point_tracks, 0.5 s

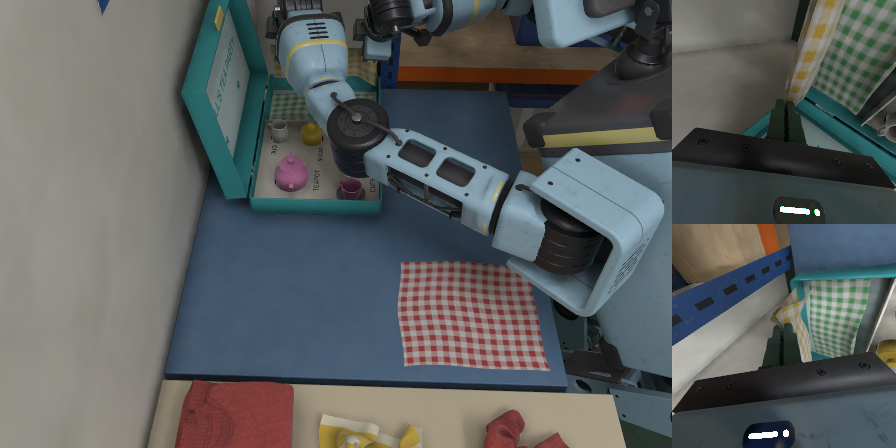R 65 -362 1397, -15 10 98, -3 99 -11, 2. L -112 -369 1402, -23 7 97, -5 100 -9, 2. Base. Camera 948, 0 -66 -75
0: (378.9, 25.7, 1.279)
1: (366.6, 42.9, 1.399)
2: (366.3, 53.3, 1.396)
10: (290.4, 24.8, 1.285)
11: (280.7, 50.7, 1.401)
12: (281.3, 40.2, 1.403)
base: (0.000, 0.000, 0.000)

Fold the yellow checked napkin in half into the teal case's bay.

0: (378.4, 25.5, 1.283)
1: (366.1, 42.8, 1.402)
2: (365.9, 52.5, 1.400)
10: (290.1, 25.3, 1.288)
11: (280.0, 49.9, 1.404)
12: (280.5, 40.2, 1.405)
